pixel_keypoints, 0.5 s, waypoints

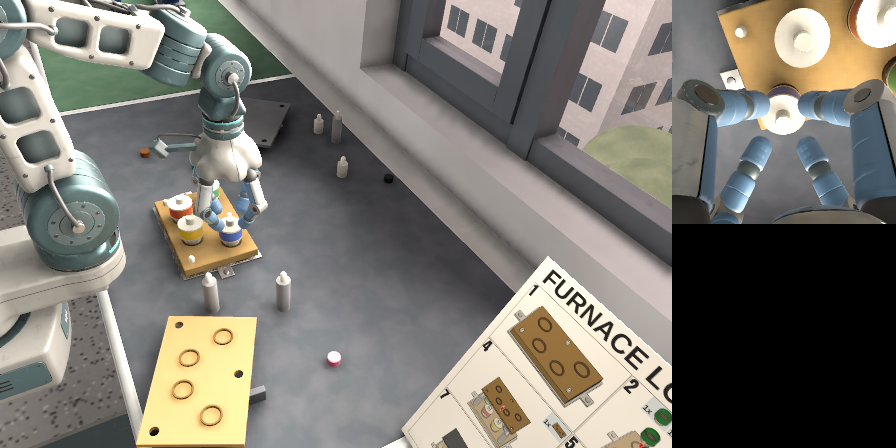R -179 -19 910, -7 76 64, 52 -52 68, 39, tips 0 -29 157, 29 0 157, 0 29 157, -29 0 157. Base. Camera 667, 6 -76 -64

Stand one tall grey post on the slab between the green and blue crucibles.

R417325551416428553433400550t500500500i501500500m500500500r500500500 B500500500
